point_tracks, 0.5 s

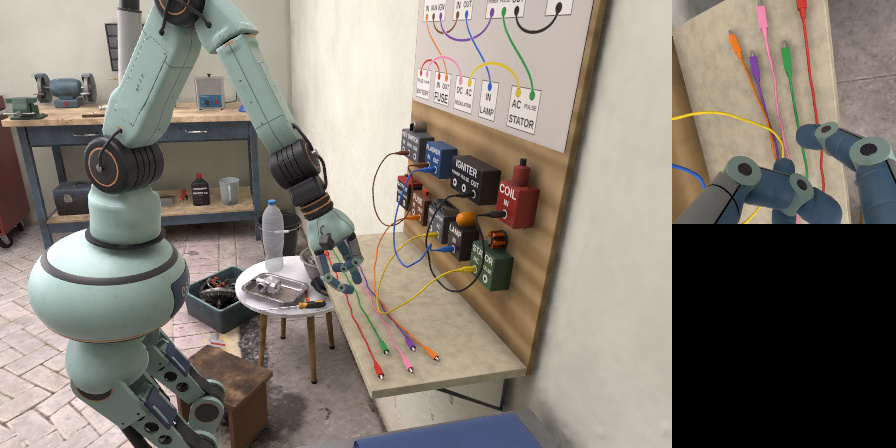R 39 110 916, 45 87 20, -76 25 60, 29, tips 0 28 102, 17 10 147, -17 10 146. Base. Camera 547, 1 -93 -37
0: (326.7, 226.0, 0.892)
1: (365.4, 277.7, 0.902)
2: (345.6, 282.4, 0.931)
3: (0.000, 0.028, 0.102)
4: (0.017, 0.010, 0.147)
5: (-0.017, 0.010, 0.146)
base: (0.000, 0.000, 0.000)

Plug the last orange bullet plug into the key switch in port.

0: (370.3, 262.9, 0.872)
1: (403.2, 323.6, 0.849)
2: (384.9, 326.0, 0.886)
